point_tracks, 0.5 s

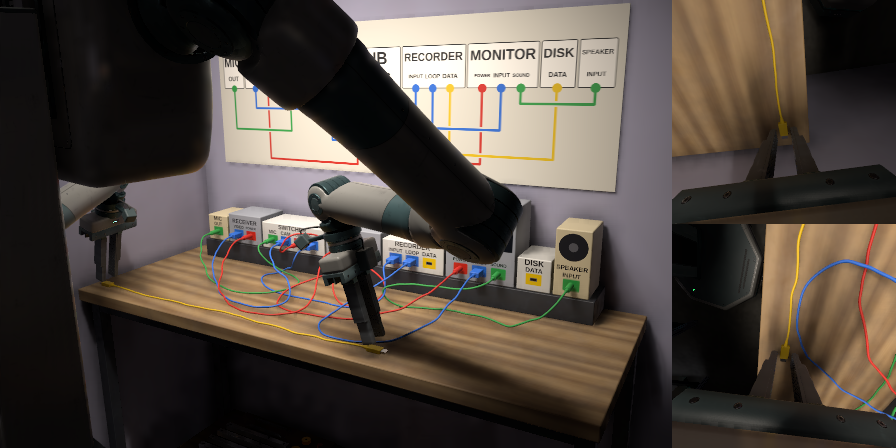R 67 200 1162, 29 95 12, 53 -26 81, 25. L -558 119 1554, -18 89 42, -54 27 -80, 25. Base. Camera 515, -3 -97 -24
0: (353.2, 270.8, 1.148)
1: (365.7, 337.8, 1.144)
2: (377.6, 327.8, 1.181)
10: (107.4, 228.4, 1.503)
11: (98.3, 275.1, 1.536)
12: (113.5, 269.0, 1.572)
base: (0.000, 0.000, 0.000)

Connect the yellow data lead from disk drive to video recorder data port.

0: (354.2, 280.5, 1.158)
1: (365.0, 347.5, 1.150)
2: (376.9, 338.4, 1.187)
10: (111.6, 235.8, 1.513)
11: (100.3, 282.4, 1.541)
12: (115.5, 277.1, 1.577)
